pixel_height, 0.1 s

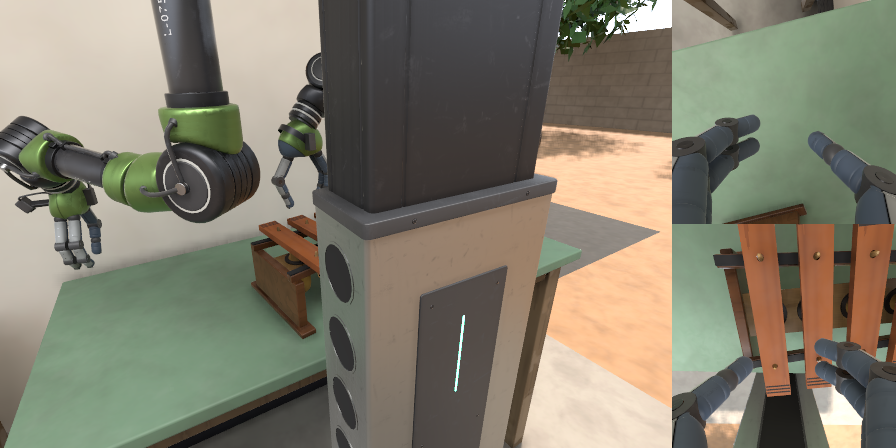R -73 223 703, 1 100 1, 82 -1 58, 56, tips 0 -37 145, 12 36 147, -12 36 147. L -509 304 637, 0 100 0, -18 0 98, 44, tips 0 31 146, 12 -30 147, -12 -30 147. Base. Camera 475, -2 38 93, 100 4 0

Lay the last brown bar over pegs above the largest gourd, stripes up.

done
